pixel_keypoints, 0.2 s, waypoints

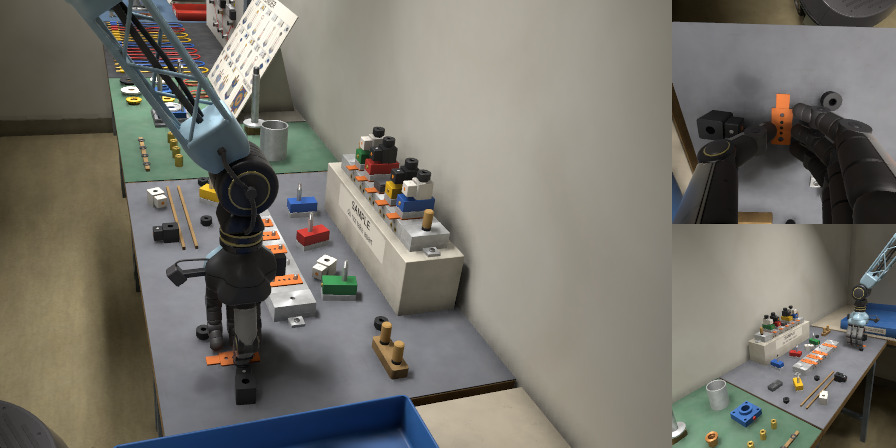R -147 182 1026, -9 88 47, -30 -47 83, 18, tips 0 -22 176, 30 20 178, 0 19 178, -30 19 178. Camera 681, 9 -88 -47

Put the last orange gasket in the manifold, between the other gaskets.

R404578500404686504400668497t500504500i500495500m500495500r500495500
